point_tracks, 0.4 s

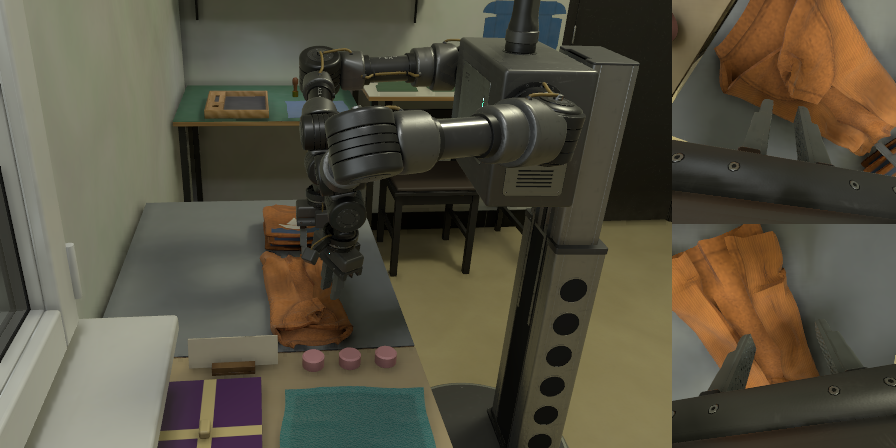R -36 60 1477, -2 90 43, 99 -3 11, 65. L -11 132 1304, -13 79 60, -57 -55 61, 24. Base. Camera 770, 3 -90 -43
0: (320.1, 201.7, 1.425)
1: (301.3, 249.5, 1.472)
2: (337.6, 248.4, 1.481)
10: (337.9, 242.3, 1.233)
11: (323.8, 280.8, 1.318)
12: (336.1, 294.1, 1.291)
base: (0.000, 0.000, 0.000)

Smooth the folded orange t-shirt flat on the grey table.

0: (318.1, 201.5, 1.426)
1: (298.5, 249.4, 1.472)
2: (336.4, 248.0, 1.483)
10: (334.6, 240.4, 1.239)
11: (319.5, 278.5, 1.325)
12: (336.5, 293.8, 1.293)
base: (0.000, 0.000, -0.001)
